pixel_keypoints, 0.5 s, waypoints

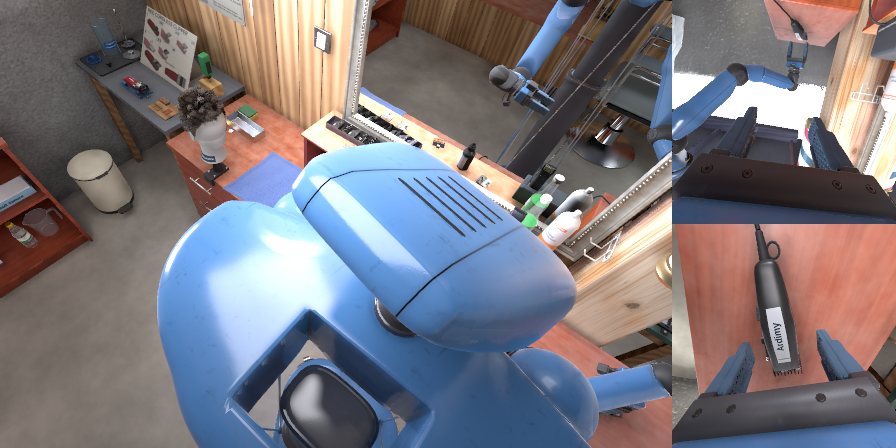R 790 503 1072, -7 56 83, 30 -78 55, 80. L 323 26 1060, 69 70 -20, 70 -58 42, 66. Base. Camera 2095, 7 -56 -83

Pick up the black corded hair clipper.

R775749552 L579470500 B500500500
